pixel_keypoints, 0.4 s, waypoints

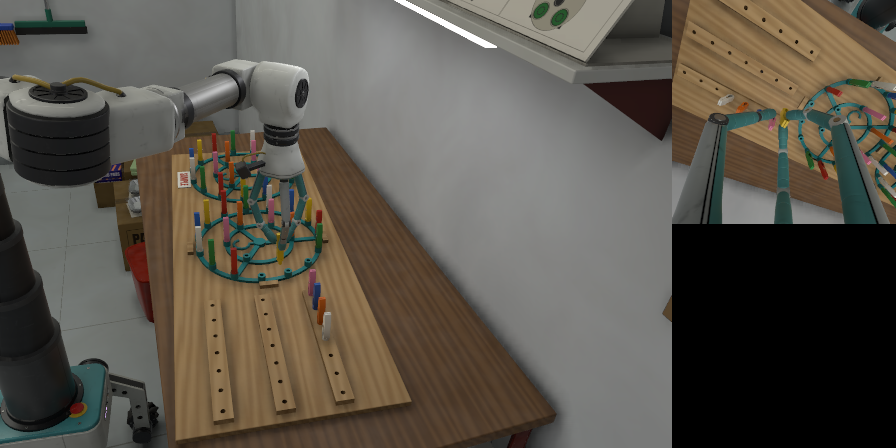R -106 27 1048, -6 84 54, -24 -54 81, 16, tips 0 -20 200, 11 4 199, -10 4 199. Base. Camera 769, 7 -84 -54

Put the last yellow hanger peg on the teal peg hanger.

R425415547426499551425491539t500499500i493499498m507499498 B500500500
